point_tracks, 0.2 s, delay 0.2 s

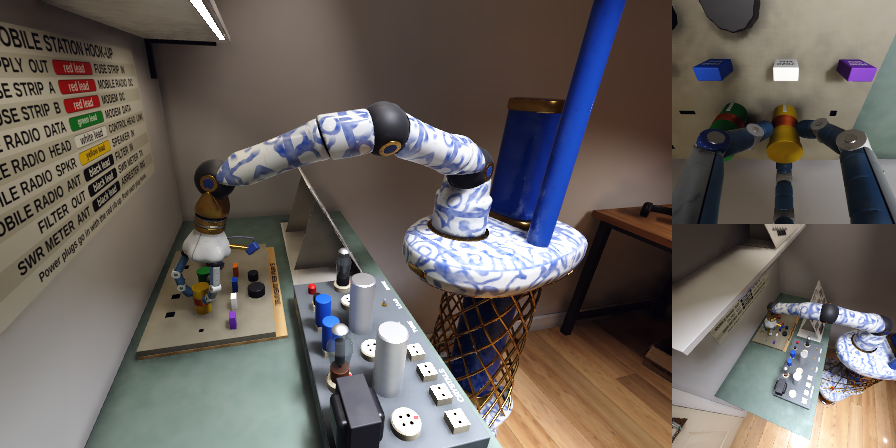R -286 144 717, -24 91 35, -26 28 -92, 30, tips 0 -22 146, 20 12 146, -21 12 146. Base. Camera 497, 3 -92 -40
0: (207.1, 240.3, 0.675)
1: (208.1, 285.0, 0.740)
2: (193.5, 295.8, 0.694)
3: (0.000, -0.022, 0.146)
4: (0.020, 0.012, 0.146)
5: (-0.021, 0.012, 0.146)
base: (0.000, 0.000, 0.000)

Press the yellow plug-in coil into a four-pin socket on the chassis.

0: (206.9, 229.8, 0.665)
1: (205.7, 277.6, 0.722)
2: (195.6, 284.6, 0.691)
3: (0.000, -0.005, 0.138)
4: (-0.002, -0.001, 0.134)
5: (-0.001, 0.001, 0.135)
